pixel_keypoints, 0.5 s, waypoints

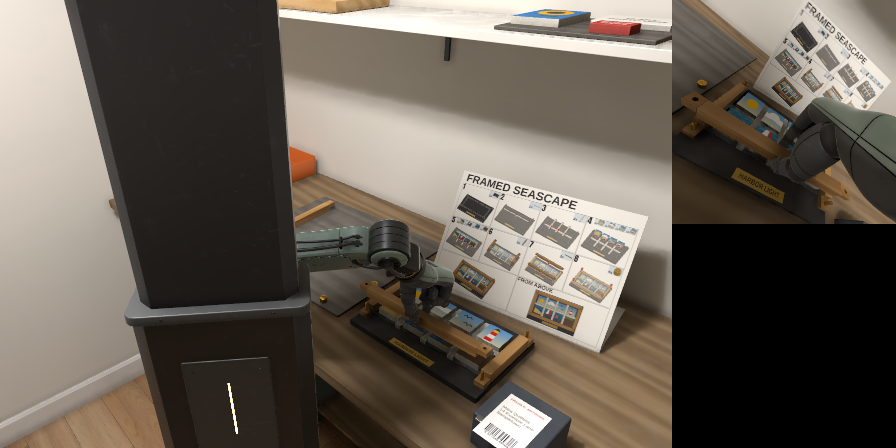R 179 186 1103, 4 87 48, 75 -35 57, 8, tips 19 37 149, 21 73 151, 8 54 75, -14 51 67. Base. Camera 782, -3 -88 -47

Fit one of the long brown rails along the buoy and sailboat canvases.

R585581499579655499586648496t501511497i502489497m500500501r500500500 B500500500
